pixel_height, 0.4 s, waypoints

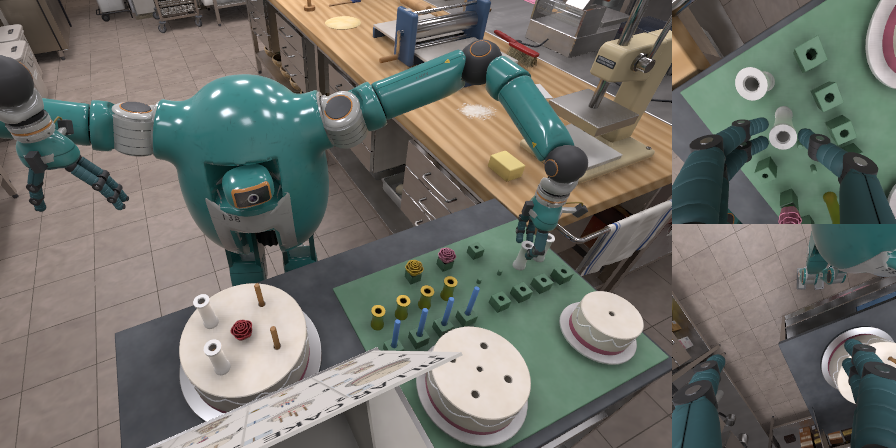R -490 489 558, 0 100 0, 100 0 8, 126, tips 0 -75 146, 12 74 147, -12 74 147. L 426 704 619, 1 100 1, -12 1 -99, 32, tips 0 24 146, 12 -25 146, -12 -25 147. Base. Camera 786, -2 71 71, 100 2 0

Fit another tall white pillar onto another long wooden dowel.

R079201297 L525248072500500500484t500490500i500508500m500508500 B500500500
